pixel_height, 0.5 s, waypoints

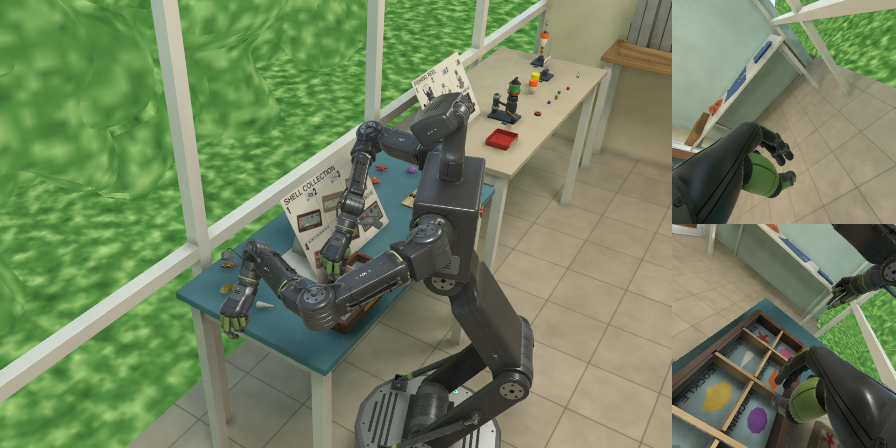R 13 1335 1627, 2 100 -4, -54 -3 -84, 13, tips 15 32 124, 24 61 125, 6 61 125, -10 41 63, -22 40 57. L -266 1293 1338, 8 99 -13, 56 6 82, 13, tips 15 -33 125, 24 -61 126, 6 -61 126, -10 -41 66, -22 -39 59. Base. Camera 1398, 0 57 82, 100 0 0

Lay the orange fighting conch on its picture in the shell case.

R338269084501500500501t500500500m500500500r500499502l500500502 L236330105t500501500i500500500m500499500r500500500l500500500 B500500500
